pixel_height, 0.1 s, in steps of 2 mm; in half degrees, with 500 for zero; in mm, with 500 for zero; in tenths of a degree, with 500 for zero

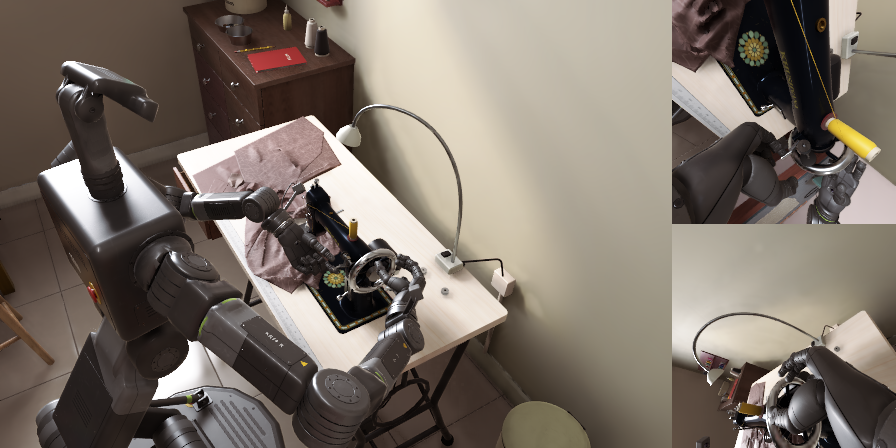R 123 951 912, -49 0 87, 84 26 48, 43, tips 15 18 124, 24 76 125, 6 76 125, -10 40 66, -21 39 60. L -9 995 955, 73 -7 -68, -18 -98 -10, 18, tips 15 -25 124, 15 -73 126, 6 -44 74, -10 -40 66, -21 -39 60. Base. Camera 1967, 0 67 74, 100 0 0

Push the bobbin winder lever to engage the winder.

R388267500500500500501t500500500i500500500m500500500r500500500l500500500 L324264484502500500496t500502500i501512498m500500500r500500500l500500500 B500500500
